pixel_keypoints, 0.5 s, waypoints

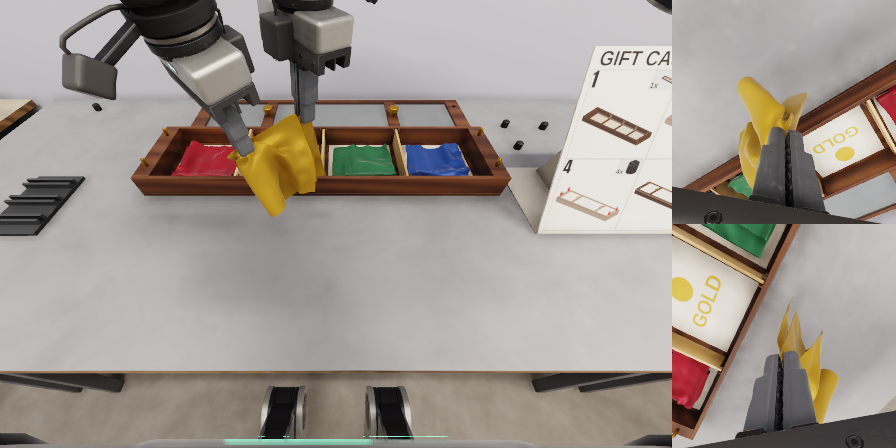R -44 -159 371, -8 59 80, 66 63 -41, 2. L -120 -103 336, 8 48 87, -66 -63 41, 2. Base. Head 0 52. Camera 408, 0 -62 -79

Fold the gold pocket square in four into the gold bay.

R462161519461305536467322531 L341200609395337582398349589 B500500500
